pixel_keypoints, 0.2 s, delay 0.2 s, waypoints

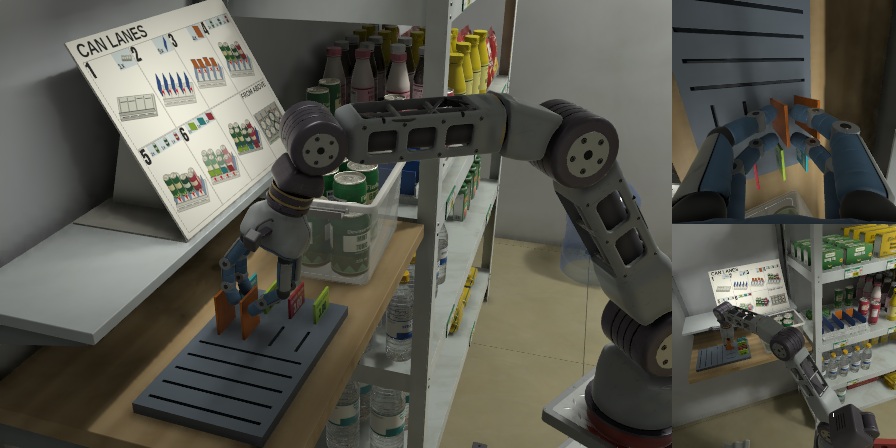R -119 102 998, -36 84 40, -87 -46 19, 14, tips 19 -15 146, 18 15 146, -18 15 147, -18 -15 147. Base. Camera 600, -1 -90 -44

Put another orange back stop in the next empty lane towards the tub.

R443501500423614501406599500t500501500i500499500m500498500r500502500 B500500500
